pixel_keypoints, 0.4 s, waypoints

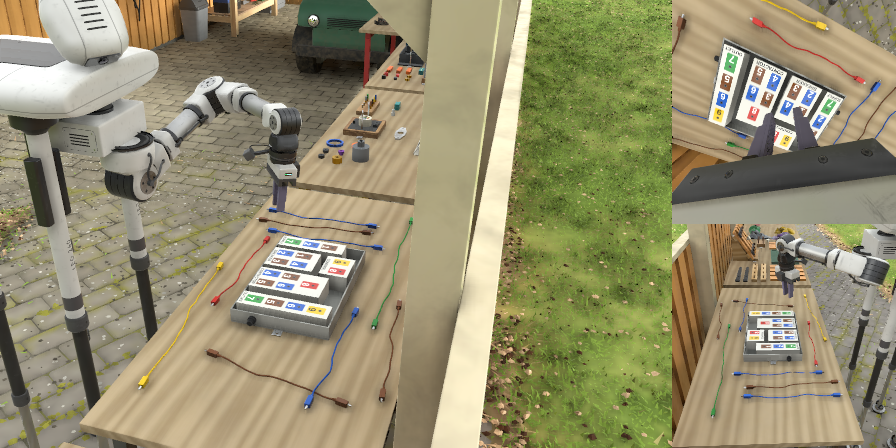R -149 -53 1700, -11 89 45, -36 -46 82, 26. Base. Camera 1026, 2 -88 -48

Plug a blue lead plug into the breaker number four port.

R466409534467478529455469523 B500500500
